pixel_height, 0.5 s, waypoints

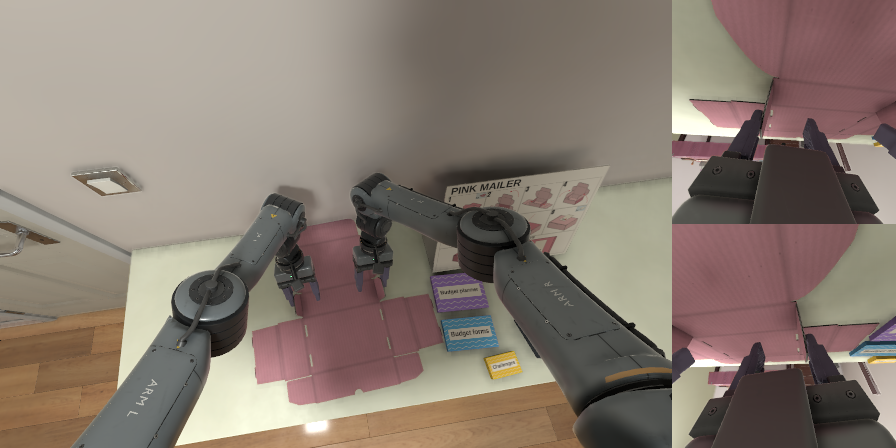R 98 861 179, 3 84 -55, 97 10 20, 60. L -85 862 140, 20 83 -52, 97 -11 20, 60. Base. Head -12 68. Camera 927, 0 92 38, 100 0 0

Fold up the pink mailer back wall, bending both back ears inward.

R379280063499500503440 L295297063501501497440
